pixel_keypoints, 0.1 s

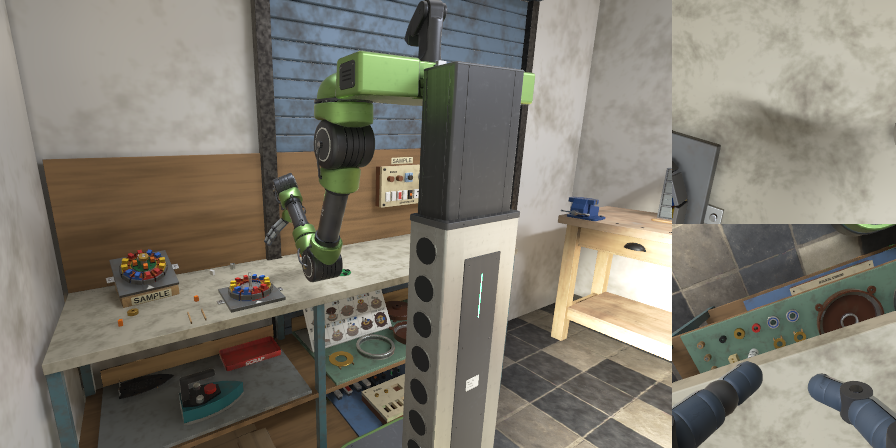R 538 75 1477, 0 97 23, -96 7 -26, 66, tips 0 -21 146, 12 104 128, -12 21 147. L -196 66 1394, -33 89 33, 77 5 63, 126, tips 0 75 145, 12 -74 147, -12 -75 147. Base. Camera 519, -1 -97 -23

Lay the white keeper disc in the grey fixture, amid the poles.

R632483500637525499621527501t500500500i500500500m500500500 L466491539474533531441530544t500500500i500500500m500500500 B500500500
